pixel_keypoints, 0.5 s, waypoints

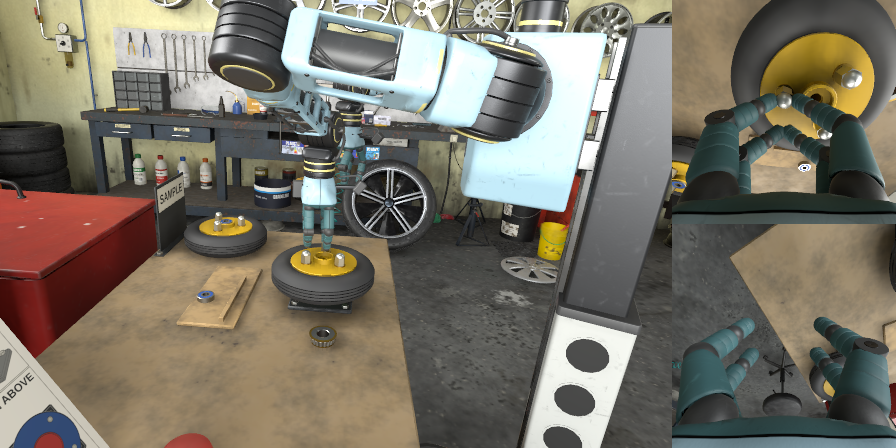R 24 -109 1073, -6 94 33, -49 26 -83, 58, tips 18 -37 131, 19 37 131, -19 37 131, -19 -37 131. L -38 34 858, -5 94 33, 11 33 -94, 11, tips 19 14 130, 19 -14 130, -19 -6 128, -19 5 128. Base. Camera 426, 5 -94 -34

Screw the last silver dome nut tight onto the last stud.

R512360500517429503500437497t500499500i500500500m500500500r500499500 L482437500480529496479519503t500504500i500496500m500496500r500503500 B500500500
